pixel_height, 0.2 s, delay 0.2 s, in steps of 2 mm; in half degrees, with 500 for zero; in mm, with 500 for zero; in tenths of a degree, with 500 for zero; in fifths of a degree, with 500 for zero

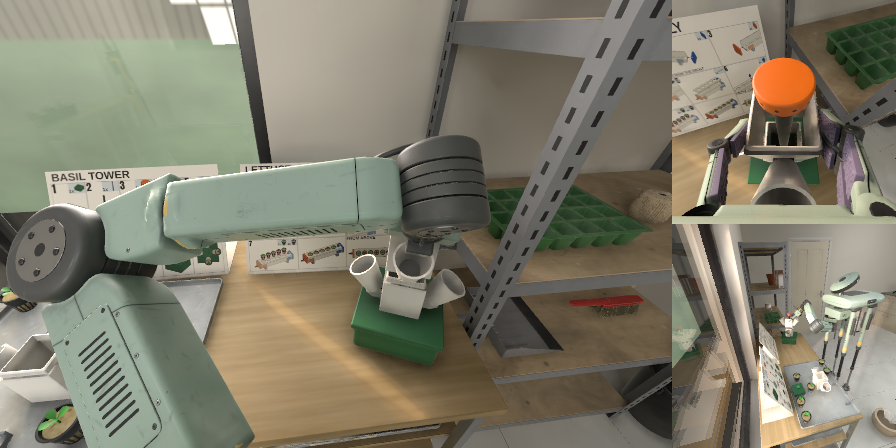R 136 285 369, 20 71 68, 96 0 -28, 80. Base. Head -18 36. Camera 1364, 0 59 81, 100 0 0

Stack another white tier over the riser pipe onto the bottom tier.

R412243526500500500490 B500500500
